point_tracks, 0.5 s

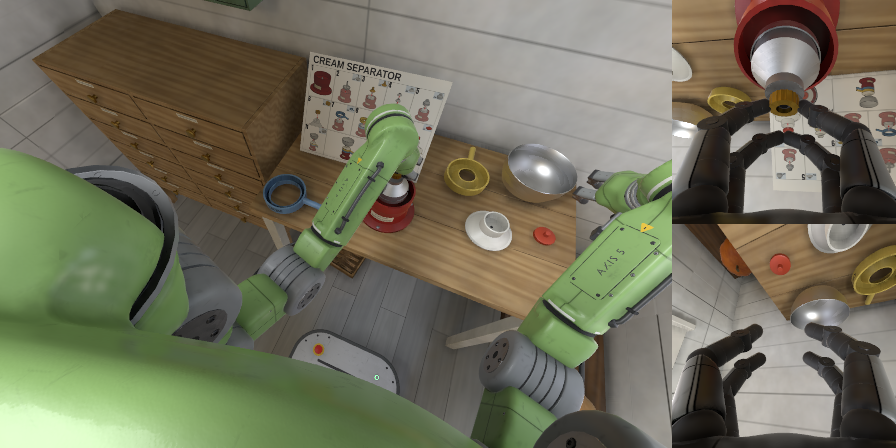R 535 -45 534, 46 -2 89, -71 -60 36, 43, tips 18 -30 146, 18 30 146, -18 30 146, -18 -30 146. L 162 -151 694, 28 -1 96, -87 -43 25, 25, tips 19 20 146, 18 -21 146, -18 -6 141, -18 6 141. Base. Camera 727, 0 -48 -88
0: (639.4, 196.0, 0.428)
1: (624.8, 209.6, 0.523)
2: (590.0, 191.3, 0.546)
3: (0.018, -0.030, 0.146)
4: (0.018, 0.030, 0.146)
5: (-0.018, 0.030, 0.146)
6: (-0.018, -0.030, 0.146)
10: (395.3, 152.7, 0.579)
11: (390.4, 160.7, 0.700)
12: (406.9, 167.4, 0.688)
13: (0.019, 0.020, 0.146)
14: (0.018, -0.021, 0.146)
15: (-0.018, -0.006, 0.141)
16: (-0.018, 0.006, 0.141)
base: (0.000, 0.000, 0.000)

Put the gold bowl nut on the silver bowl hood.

0: (587.2, 173.3, 0.456)
1: (579.9, 185.6, 0.554)
2: (542.7, 185.7, 0.579)
4: (0.018, 0.029, 0.146)
5: (-0.018, 0.029, 0.146)
6: (-0.018, -0.029, 0.146)
10: (395.1, 153.0, 0.580)
11: (388.2, 160.2, 0.702)
12: (408.8, 168.4, 0.688)
13: (0.018, 0.028, 0.146)
14: (0.018, -0.028, 0.146)
15: (-0.018, -0.016, 0.143)
16: (-0.018, 0.016, 0.143)
